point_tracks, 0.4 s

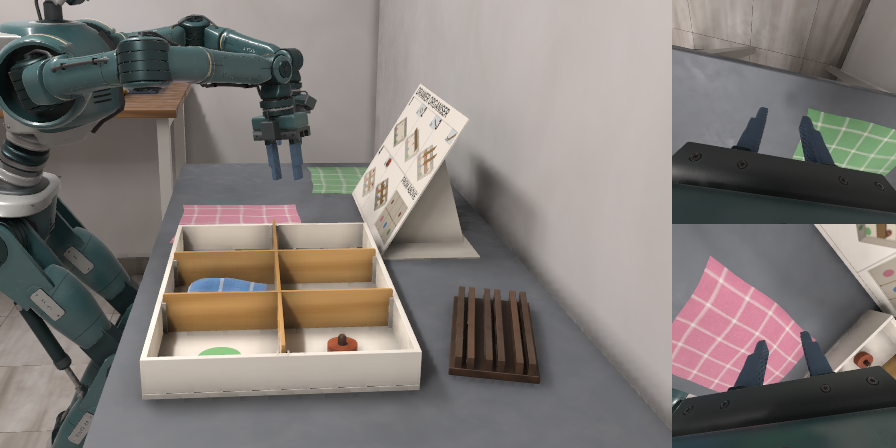R -100 -103 1576, 12 96 24, 84 3 -55, 43. L -124 -223 2053, 0 97 26, 100 -2 8, 43. Base. Camera 1321, 2 -95 -32
0: (277.9, 114.0, 1.547)
1: (273.9, 172.7, 1.593)
2: (298.8, 172.4, 1.559)
10: (288.0, 93.7, 2.022)
11: (300.3, 139.1, 2.055)
12: (276.7, 139.3, 2.051)
base: (0.000, 0.000, 0.000)

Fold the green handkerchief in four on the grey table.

0: (295.4, 104.5, 1.644)
1: (287.4, 158.8, 1.694)
2: (314.9, 158.6, 1.677)
10: (299.2, 96.4, 2.021)
11: (311.5, 142.0, 2.050)
12: (287.9, 142.2, 2.046)
